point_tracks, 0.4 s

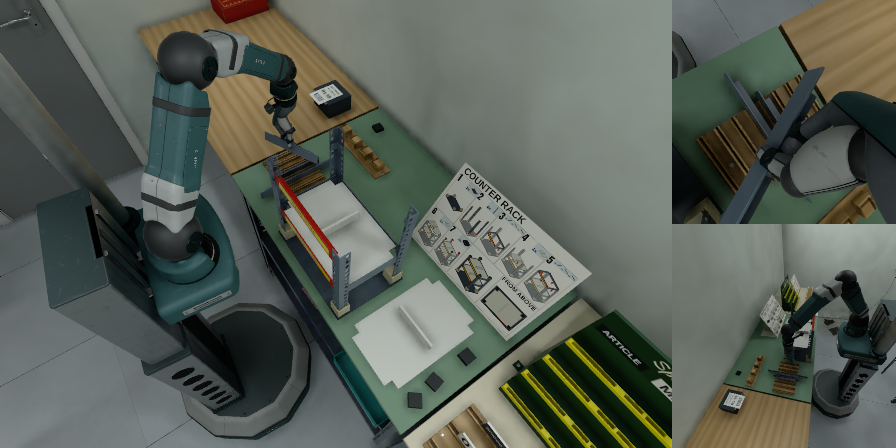R -124 -248 1172, 46 76 47, -59 -14 80, 0, tips 35 54 117, 21 48 122, 5 40 64. Base. Camera 1908, 0 -54 -84
0: (273.5, 106.5, 1.116)
1: (296.1, 141.7, 1.164)
2: (292.8, 141.9, 1.179)
3: (0.035, 0.054, 0.117)
4: (0.021, 0.048, 0.122)
5: (0.005, 0.040, 0.064)
base: (0.000, 0.000, 0.000)

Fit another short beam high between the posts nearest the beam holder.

0: (293.4, 91.6, 1.011)
1: (299.1, 138.0, 1.047)
2: (299.1, 136.8, 1.065)
3: (0.020, 0.058, 0.116)
4: (0.022, 0.048, 0.122)
5: (0.005, 0.041, 0.064)
